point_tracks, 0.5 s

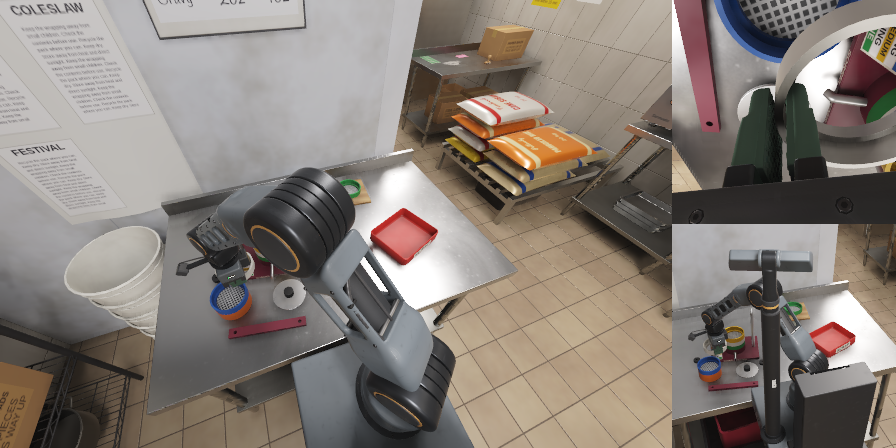R -267 148 674, 0 66 75, -45 -67 59, 8. Base. Head -18 48. Camera 747, 0 -67 -75
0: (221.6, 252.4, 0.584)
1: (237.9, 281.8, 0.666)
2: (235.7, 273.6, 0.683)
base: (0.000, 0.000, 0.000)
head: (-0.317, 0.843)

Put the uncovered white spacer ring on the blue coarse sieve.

0: (213.2, 279.0, 0.582)
1: (230.6, 303.9, 0.667)
2: (228.1, 298.1, 0.677)
